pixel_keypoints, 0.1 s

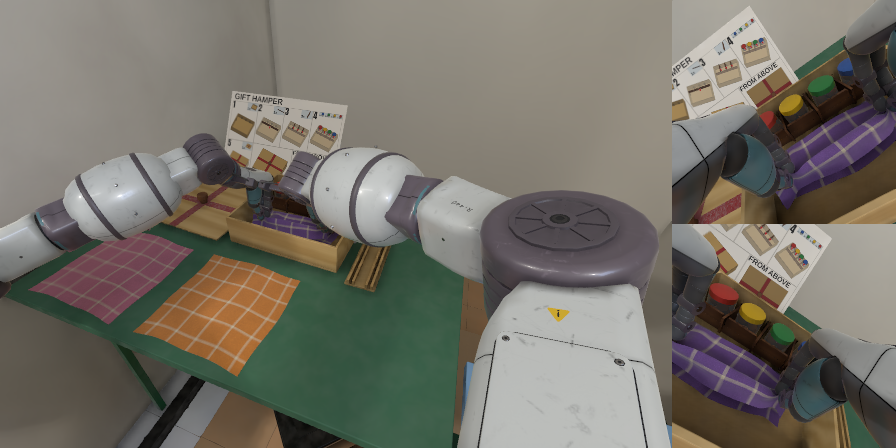R -31 8 854, 2 76 65, 37 -60 70, 0, tips 20 58 150, 29 69 154, 6 65 152. L -204 -33 903, 1 76 65, -37 60 -70, 0, tips 20 -49 154, 30 -64 155, 6 -62 155. Base. Camera 1376, 1 -80 -60

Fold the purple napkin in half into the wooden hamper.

R485438490t505515494i500483493m500497498 L419418491425477491428471492t504469487i499519492m501510494 B500500500
